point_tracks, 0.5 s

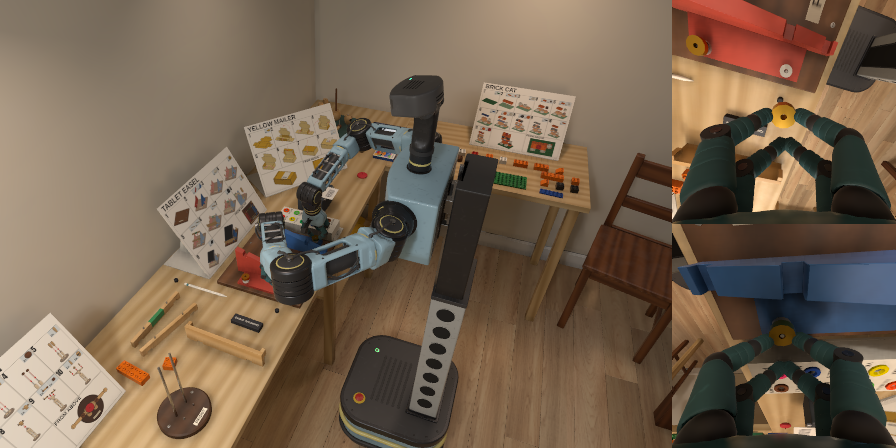R -68 29 1789, 9 59 80, -92 -26 29, 17, tips 17 -18 130, 19 15 130, -19 5 131, -19 -5 131. L -180 170 1475, -1 77 64, 99 7 -7, 19, tips 19 17 130, 19 -18 130, -19 -3 130, -19 6 130. Base. Camera 1212, 1 -77 -64
0: (312.3, 211.2, 1.693)
1: (321.1, 232.2, 1.784)
2: (312.1, 229.7, 1.795)
3: (0.017, -0.018, 0.130)
4: (0.019, 0.015, 0.130)
5: (-0.019, 0.005, 0.131)
6: (-0.019, -0.005, 0.131)
10: (273.2, 249.7, 1.399)
11: (282.4, 279.1, 1.474)
12: (269.8, 278.1, 1.476)
13: (0.019, 0.017, 0.130)
14: (0.019, -0.018, 0.130)
15: (-0.019, -0.003, 0.130)
16: (-0.019, 0.006, 0.130)
base: (0.000, 0.000, 0.000)

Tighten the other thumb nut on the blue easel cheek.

0: (311.2, 211.9, 1.688)
1: (319.3, 233.7, 1.775)
2: (314.6, 231.4, 1.785)
3: (0.018, 0.010, 0.115)
4: (0.017, -0.025, 0.102)
5: (-0.019, -0.035, 0.097)
6: (-0.019, 0.035, 0.097)
10: (273.2, 249.5, 1.399)
11: (280.0, 278.7, 1.474)
12: (272.2, 278.1, 1.476)
13: (0.019, -0.011, 0.115)
14: (0.015, 0.022, 0.103)
15: (-0.019, 0.036, 0.096)
16: (-0.019, -0.033, 0.098)
base: (0.000, 0.000, -0.001)
